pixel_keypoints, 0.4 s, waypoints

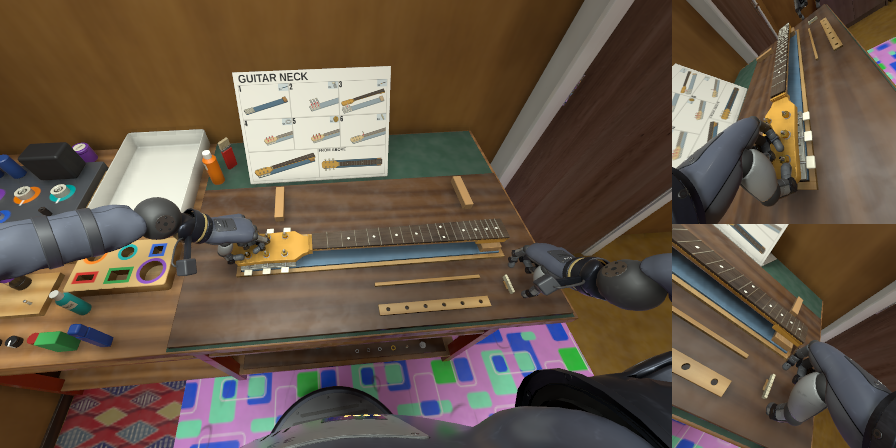R 407 119 638, 0 59 81, -7 -81 58, 36, tips 15 11 125, 15 82 126, 6 43 74, -10 40 66, -22 39 60. L -201 74 671, 2 58 82, -89 38 -25, 9, tips 18 -30 106, 18 -64 107, 7 -43 73, -10 -41 63, -21 -39 57. Base. Head -9 54. Camera 1492, 0 -59 -81

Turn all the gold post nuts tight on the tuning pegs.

R714537499688598496675559502t500500500i500500500m500500500r500500500l501499499 L400496478411545482420537482t500500500i500500500m500500500r500500502l500500501 B500500500
